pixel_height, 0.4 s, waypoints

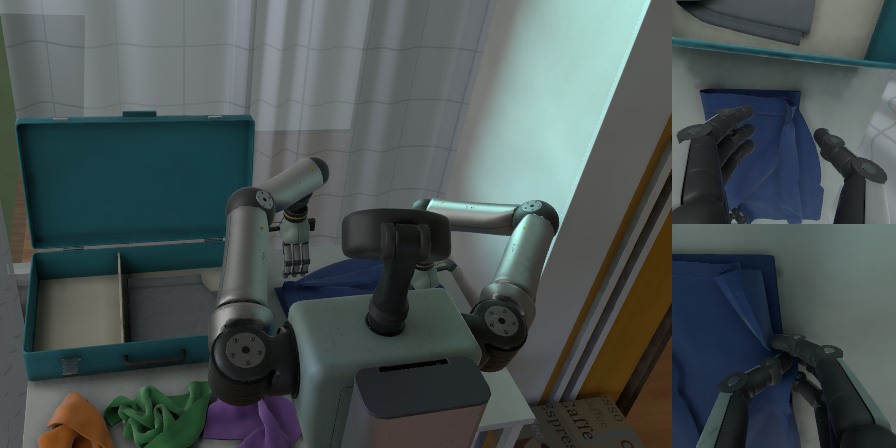R 398 1288 1416, 16 99 0, 38 -6 -92, 0, tips 0 1 139, 23 -5 141, 0 15 148, -23 -4 141. L 34 1195 1437, 1 100 0, -29 0 96, 69, tips 0 44 145, 23 -42 147, 0 -42 146, -23 -42 147. Base. Camera 1320, 8 59 80, 99 -13 0

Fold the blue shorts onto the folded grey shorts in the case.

R420305031t500491504i500513505m500493498r500512505 L290260125500500500501t500501500i500500500m500500500r500500500 B500500500
